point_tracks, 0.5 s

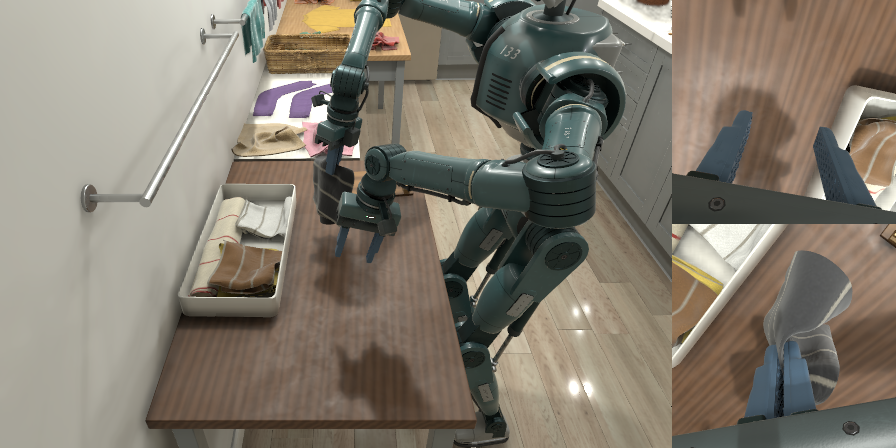R -9 -130 1177, -17 80 58, 59 -39 71, 3. L 37 56 993, -24 78 58, -97 -20 -14, 53. Base. Camera 819, -2 -80 -61
0: (340.1, 119.7, 1.107)
1: (328.3, 168.5, 1.169)
2: (334.1, 165.4, 1.185)
10: (371.2, 202.6, 0.924)
11: (335.8, 248.1, 0.988)
12: (371.5, 255.1, 0.999)
base: (0.000, 0.000, 0.000)

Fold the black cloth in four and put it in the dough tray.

0: (327.5, 111.8, 1.114)
1: (309.9, 158.1, 1.177)
2: (316.9, 157.4, 1.189)
10: (371.1, 202.6, 0.924)
11: (335.7, 248.1, 0.988)
12: (371.4, 255.1, 0.999)
